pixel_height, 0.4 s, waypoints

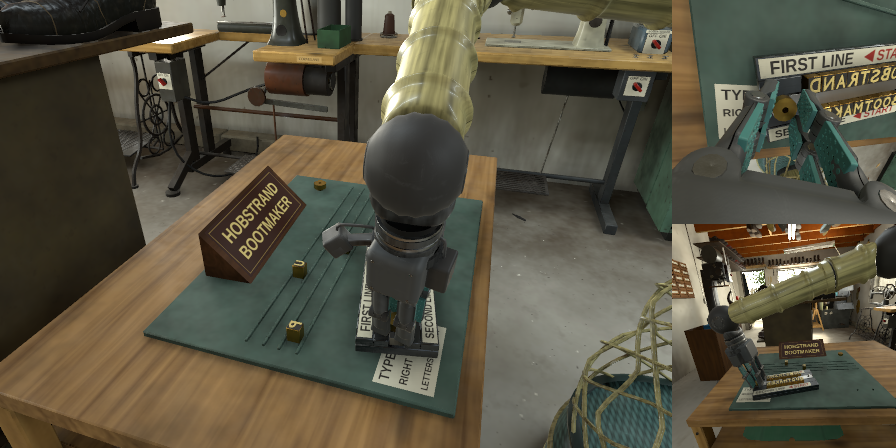R 73 374 423, 3 96 28, 46 -27 85, 23. Base. Camera 432, 0 50 86, 100 0 0

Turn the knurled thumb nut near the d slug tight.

R398315059504590527493 B500500500
